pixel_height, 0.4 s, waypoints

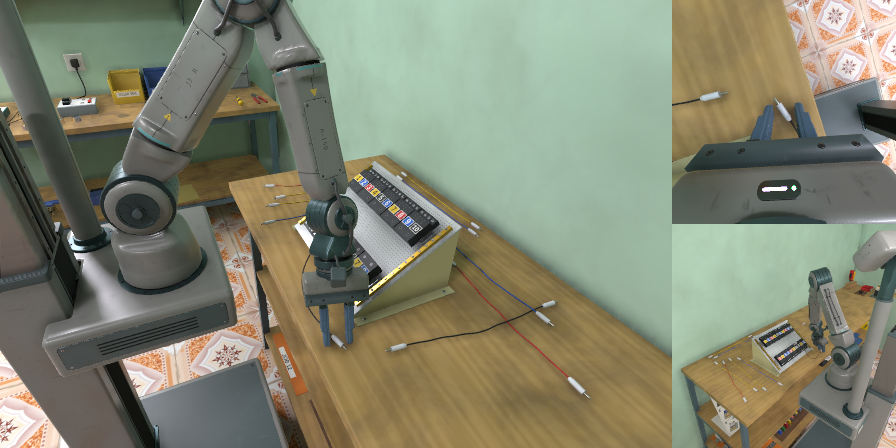R 11 549 467, 6 93 -36, -98 0 -17, 30. Base. Camera 564, 1 55 84, 100 -1 0

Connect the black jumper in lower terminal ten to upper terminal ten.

R337336014500500500500
